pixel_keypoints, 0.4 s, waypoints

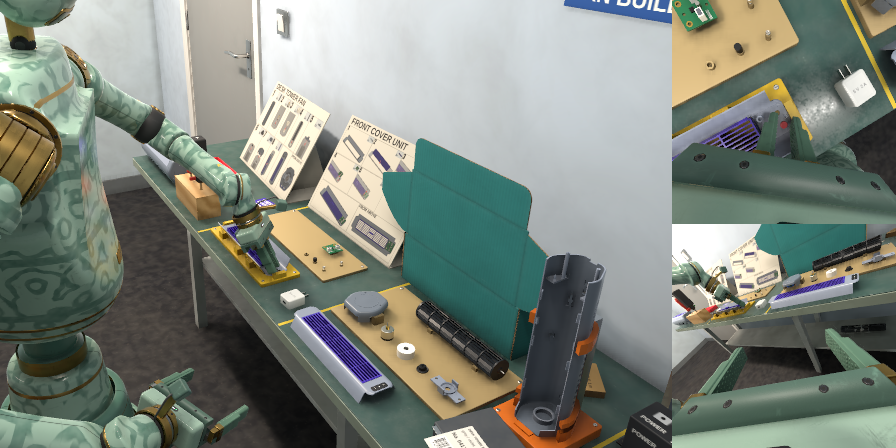R -206 286 1078, 47 -14 87, 83 42 -37, 110. L -153 100 1545, 39 86 34, -18 43 -88, 18. Base. Camera 814, 2 -90 -44

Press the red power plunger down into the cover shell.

R328796500 L415496498434567496438553500
